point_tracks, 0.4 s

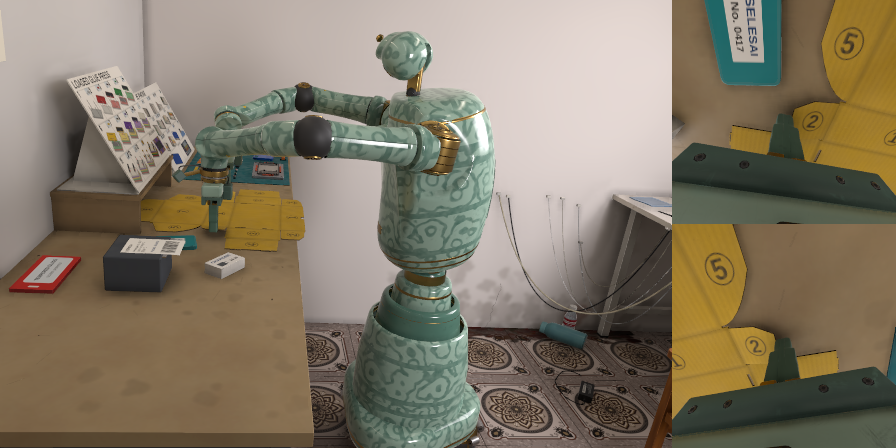R -342 -114 1734, -8 94 34, -8 -34 94, 0. L -310 7 1398, -8 94 32, -9 -33 94, 0. Base. Camera 528, 9 -94 -33
0: (226.3, 148.9, 1.693)
1: (225.5, 187.5, 1.724)
2: (226.1, 185.7, 1.743)
10: (213.0, 179.9, 1.360)
11: (212.9, 224.6, 1.408)
12: (212.0, 227.2, 1.389)
base: (0.000, 0.000, 0.000)

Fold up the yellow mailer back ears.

0: (226.4, 143.6, 1.679)
1: (225.5, 182.6, 1.709)
2: (226.2, 180.9, 1.728)
10: (213.7, 172.0, 1.363)
11: (213.6, 216.7, 1.412)
12: (212.7, 219.3, 1.393)
